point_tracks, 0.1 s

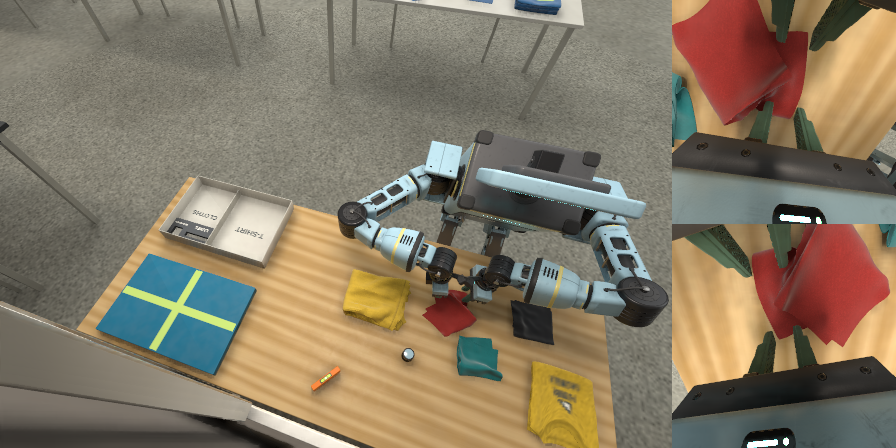R 356 230 1151, 20 56 81, -18 83 -53, 26. L 446 241 1142, -15 50 85, 18 -83 52, 30. Base. Camera 1136, -2 -54 -84
0: (439.7, 274.4, 1.054)
1: (437.9, 283.3, 1.163)
2: (437.6, 295.7, 1.138)
10: (483.4, 280.6, 1.040)
11: (464.7, 286.3, 1.155)
12: (465.0, 300.0, 1.129)
base: (0.000, 0.000, 0.000)

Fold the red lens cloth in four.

0: (438.6, 275.0, 1.062)
1: (437.3, 283.9, 1.170)
2: (437.1, 296.2, 1.146)
10: (482.9, 281.2, 1.047)
11: (463.8, 286.8, 1.162)
12: (464.2, 299.8, 1.137)
